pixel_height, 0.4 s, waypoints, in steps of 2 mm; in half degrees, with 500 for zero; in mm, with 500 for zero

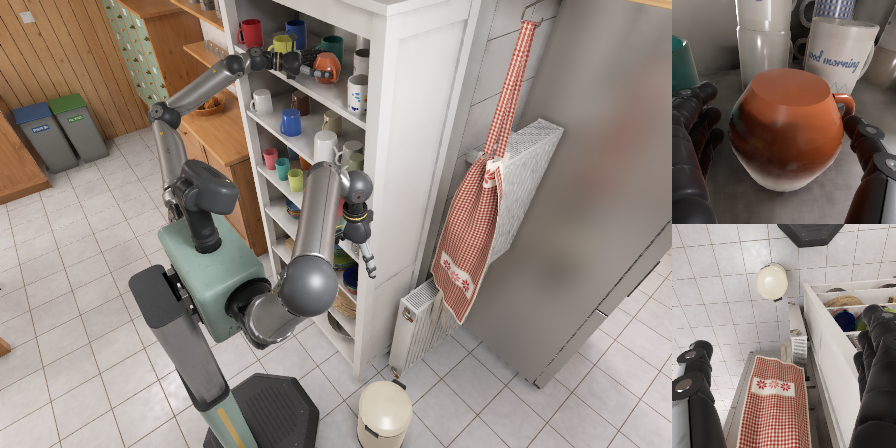R 40 768 666, 0 100 0, -61 0 79, 126, tips 0 -75 145, 23 74 147, 0 74 147, -23 74 147. L -39 514 1294, 99 14 6, 6 -1 -100, 110, tips 0 64 145, 23 -64 147, 0 -64 147, -23 -64 147. Camera 2205, -1 70 72, 100 1 0

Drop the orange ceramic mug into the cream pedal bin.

R352255719500500500500 L325066846500500500493t500496499i500506499m500506499r500506499
